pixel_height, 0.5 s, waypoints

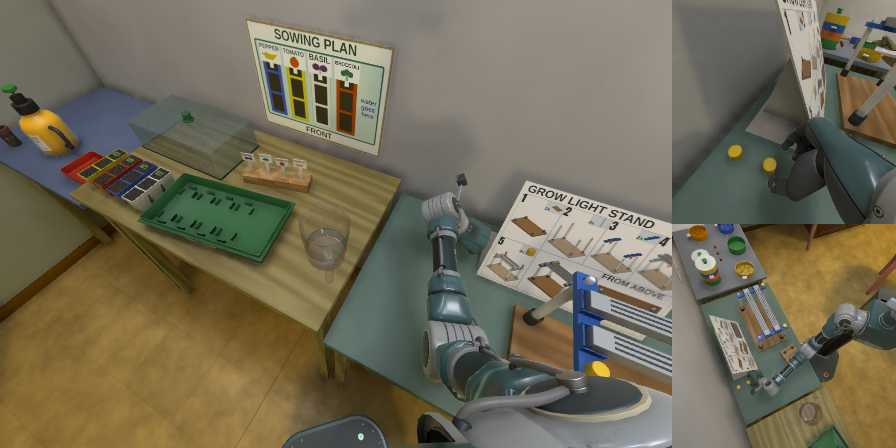R 387 684 480, 20 90 39, 89 0 -46, 28, tips 15 17 125, 15 76 126, 6 44 74, -10 40 66, -21 40 59. Base. Head -15 52. Camera 737, 0 79 61, 100 0 0

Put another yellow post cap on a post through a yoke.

R466238030501501499489t500508499i500493499m500500500l500500500 B500500500
